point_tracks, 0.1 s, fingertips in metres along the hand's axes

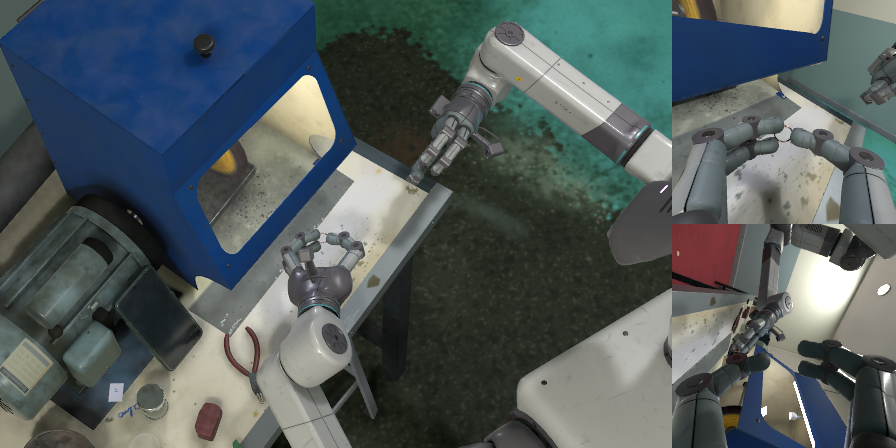R 127 -74 1659, -52 71 -48, 36 -33 -87, 27, tips 0 -22 130, 12 21 131, -12 22 131. L -20 19 1692, 2 -65 76, 98 -15 -16, 8, tips 0 15 130, 12 -8 131, -12 -12 130. Camera 1541, -3 -50 -87
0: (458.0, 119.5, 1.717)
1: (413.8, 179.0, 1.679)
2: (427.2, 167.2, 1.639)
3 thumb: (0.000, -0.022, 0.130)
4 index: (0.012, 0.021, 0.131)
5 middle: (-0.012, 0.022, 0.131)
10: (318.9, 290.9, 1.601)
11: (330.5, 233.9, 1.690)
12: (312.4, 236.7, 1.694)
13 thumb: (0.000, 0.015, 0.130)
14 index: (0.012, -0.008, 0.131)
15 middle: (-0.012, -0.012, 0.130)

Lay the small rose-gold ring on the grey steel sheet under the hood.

0: (458.0, 119.5, 1.717)
1: (413.8, 178.9, 1.679)
2: (427.3, 167.1, 1.638)
3 thumb: (0.000, -0.023, 0.129)
10: (318.5, 289.1, 1.606)
11: (320.8, 235.3, 1.699)
12: (307.7, 236.7, 1.699)
13 thumb: (0.000, 0.012, 0.128)
14 index: (0.012, -0.006, 0.130)
15 middle: (-0.012, -0.010, 0.130)
